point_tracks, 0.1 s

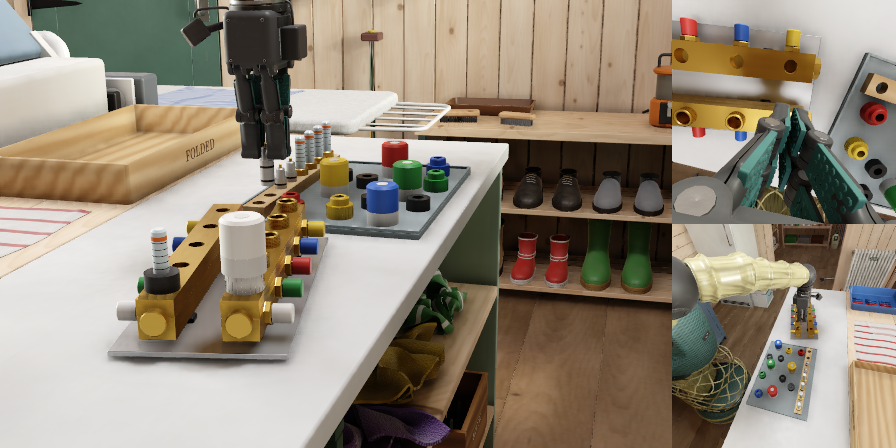R -79 -91 1083, 3 96 28, 28 -28 92, 3. Camera 350, -2 -96 -28
0: (259.1, 33.3, 1.049)
1: (261.2, 143.8, 1.072)
2: (268.3, 139.7, 1.093)

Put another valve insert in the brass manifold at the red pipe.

0: (258.4, 36.7, 0.996)
1: (261.5, 152.6, 1.020)
2: (267.0, 148.7, 1.039)
